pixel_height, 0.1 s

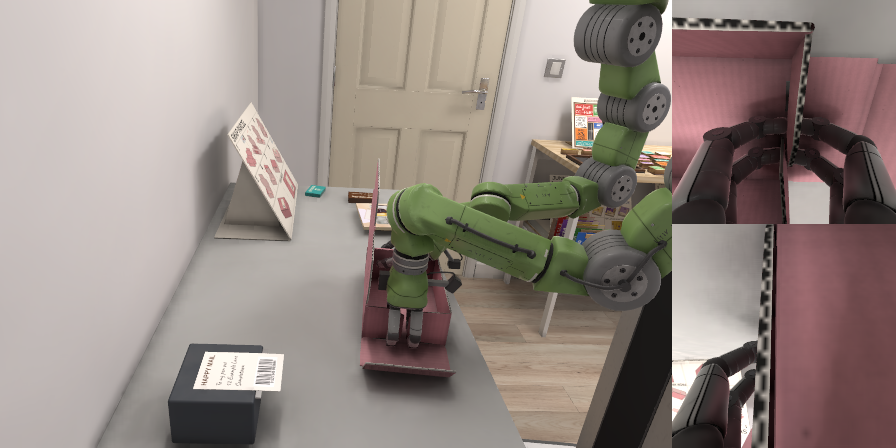R 141 505 954, -77 63 6, -8 0 -100, 22, tips 18 -19 147, 18 19 146, -18 19 146, -18 -19 146. L 147 540 733, 1 100 0, -8 0 -100, 0, tips 19 11 130, 18 -3 129, -18 -7 130, -18 8 131. Base. Camera 543, 2 40 92, 100 -6 0

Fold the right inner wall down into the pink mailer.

R386263038500500500501t500499500i500501500m500501500r500499500 L399339001500500499500t500491494i499512490m499510494r499489494
